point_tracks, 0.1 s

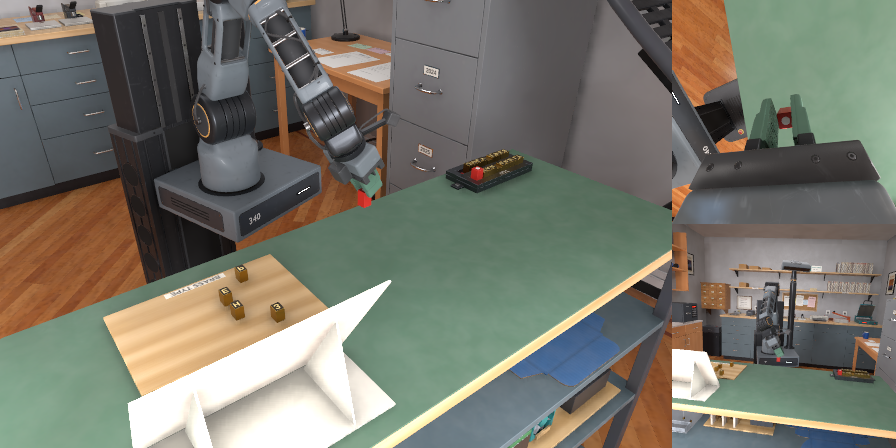R 62 -77 1041, 39 58 72, 64 39 -66, 19. Base. Camera 1442, -2 -86 -51
0: (343.3, 140.6, 0.955)
1: (360.1, 179.8, 1.053)
2: (373.7, 186.5, 1.028)
base: (0.000, 0.000, 0.000)

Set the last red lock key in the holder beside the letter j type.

0: (367.5, 131.2, 0.993)
1: (385.3, 171.2, 1.085)
2: (392.3, 174.5, 1.072)
